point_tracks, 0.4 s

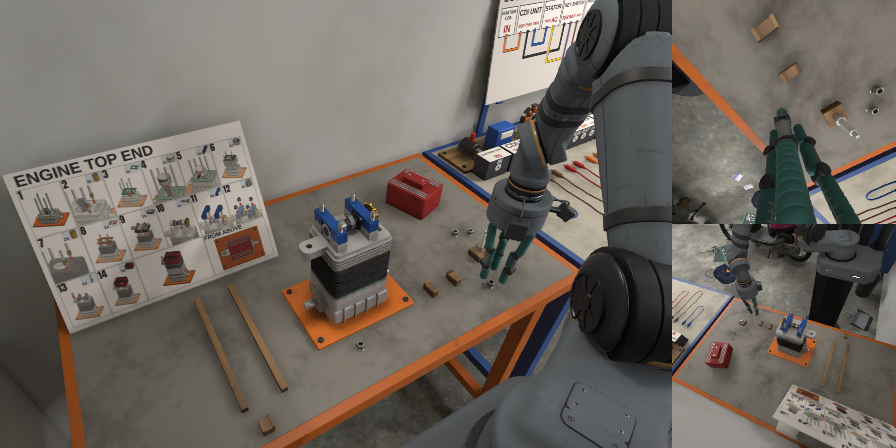R 324 96 887, -2 77 64, -65 -50 57, 28. Base. Camera 684, 2 -76 -65
0: (510.1, 225.3, 0.810)
1: (503.8, 276.7, 0.873)
2: (483.7, 263.7, 0.901)
base: (0.000, 0.000, 0.000)

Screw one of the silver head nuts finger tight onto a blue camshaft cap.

0: (510.2, 226.2, 0.810)
1: (504.0, 277.1, 0.875)
2: (483.9, 264.0, 0.902)
